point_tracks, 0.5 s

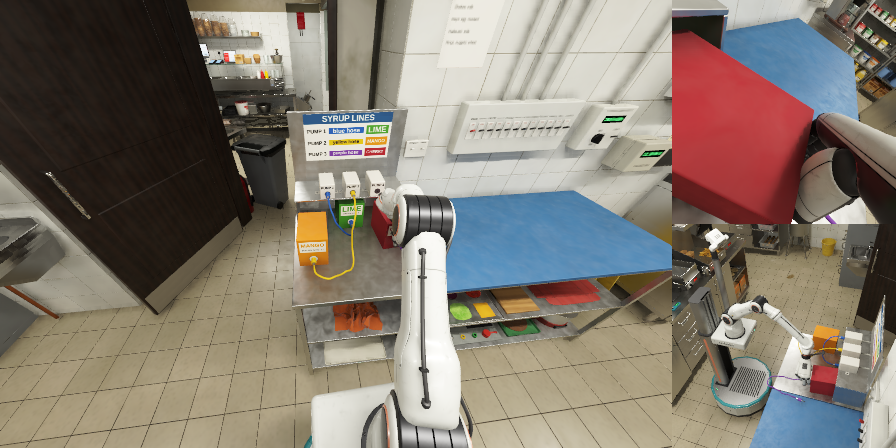R 299 88 1049, -12 73 67, 98 -1 18, 12, tips 18 48 177, 34 83 179, 8 79 178, -15 61 80, -31 59 73. Base. Camera 795, 0 -77 -64
0: (407.5, 223.2, 0.969)
1: (395.7, 241.9, 1.047)
2: (402.1, 241.7, 1.052)
3: (0.018, 0.048, 0.177)
4: (0.034, 0.083, 0.179)
5: (0.008, 0.079, 0.178)
6: (-0.015, 0.061, 0.080)
7: (-0.031, 0.059, 0.073)
base: (0.000, 0.000, 0.000)

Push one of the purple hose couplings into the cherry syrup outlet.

0: (420.0, 225.8, 1.000)
1: (398.3, 241.0, 1.049)
2: (400.9, 242.6, 1.059)
3: (0.024, 0.079, 0.166)
4: (0.031, 0.067, 0.173)
5: (0.008, 0.065, 0.171)
7: (-0.030, 0.059, 0.073)
